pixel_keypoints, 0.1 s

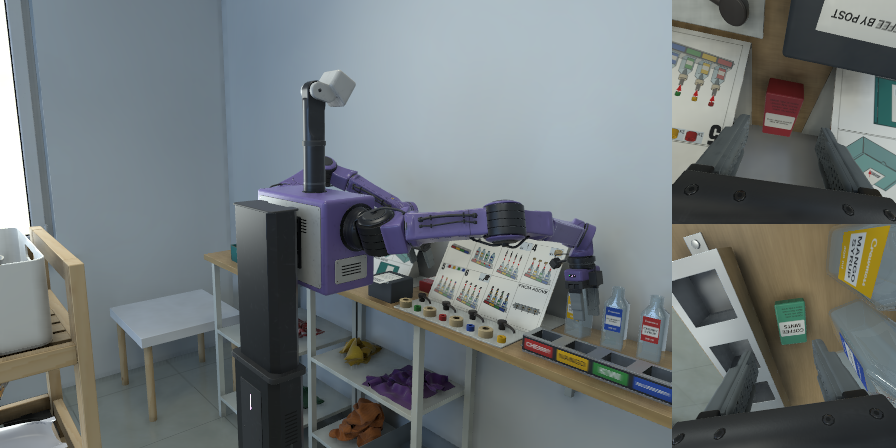R 666 238 1363, 10 99 1, 82 -9 57, 61. L 311 134 1852, 35 82 44, -62 -15 77, 73. Base. Camera 602, 0 -98 -19

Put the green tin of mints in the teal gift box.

R746569500742641501759631500 L575514500575550500594558500 B500500500
